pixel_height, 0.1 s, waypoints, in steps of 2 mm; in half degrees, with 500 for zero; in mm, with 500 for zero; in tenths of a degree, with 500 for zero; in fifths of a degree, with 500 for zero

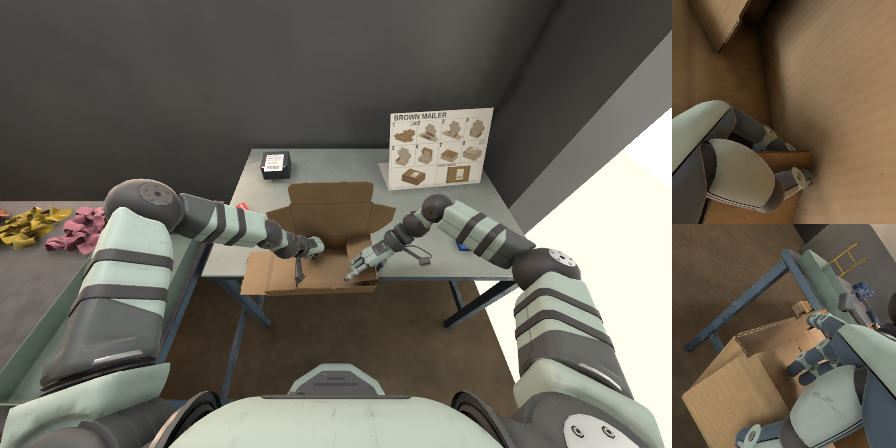R 94 614 297, -18 98 -8, -91 -19 -36, 81, tips 13 3 104, 23 120 82, 3 76 105, -11 76 102. L -82 669 383, -23 96 16, -83 -10 -55, 0, tips 14 -31 104, 16 -41 104, 3 -38 104, -9 -35 100. Base. Head 0 52. Camera 1465, 0 79 61, 100 0 0

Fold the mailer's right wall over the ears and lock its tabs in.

R368276425500486500499t500500500i500500500m500499500r500500500 L311256394498500501500t503472486i500514493m502506497r500500500 B500500500 E497499
